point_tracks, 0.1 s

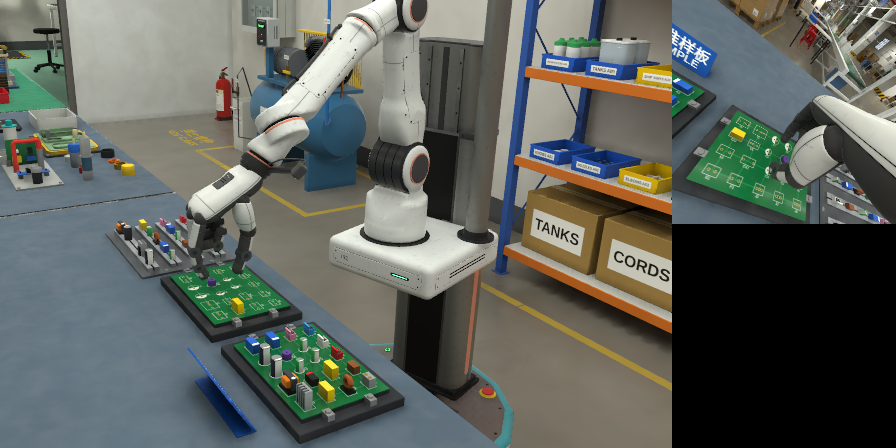R -219 82 1298, -4 94 34, -89 13 -45, 26, tips 21 34 177, 21 100 178, 9 62 102, -14 58 90, -31 57 81. Base. Camera 605, 3 -94 -35
0: (218.5, 206.6, 1.257)
1: (231.5, 264.4, 1.308)
2: (208.3, 268.3, 1.288)
3: (0.021, 0.034, 0.177)
4: (0.021, 0.100, 0.178)
5: (0.009, 0.062, 0.102)
6: (-0.014, 0.058, 0.090)
7: (-0.031, 0.057, 0.081)
base: (0.000, 0.000, 0.000)

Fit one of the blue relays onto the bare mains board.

0: (209.7, 198.1, 1.300)
1: (222.2, 254.4, 1.352)
2: (199.8, 257.8, 1.332)
3: (0.022, 0.034, 0.177)
5: (0.009, 0.062, 0.105)
6: (-0.014, 0.058, 0.093)
7: (-0.030, 0.057, 0.082)
